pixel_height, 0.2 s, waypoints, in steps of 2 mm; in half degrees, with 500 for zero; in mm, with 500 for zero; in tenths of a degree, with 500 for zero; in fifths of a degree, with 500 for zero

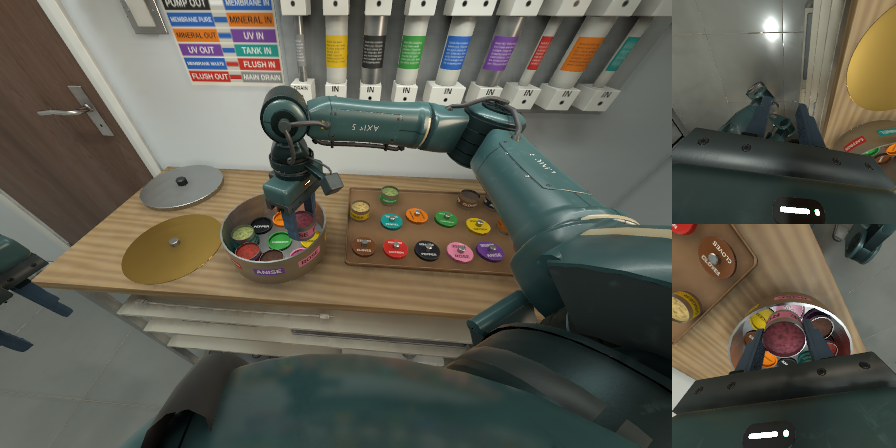R -68 316 325, 1 100 0, -47 0 -88, 50. L -393 302 119, 1 100 0, 32 0 95, 36. Base. Head -26 44. Camera 1252, 0 70 72, 100 0 0

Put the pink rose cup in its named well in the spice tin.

R295225468500500500490 L038324475 B500500500
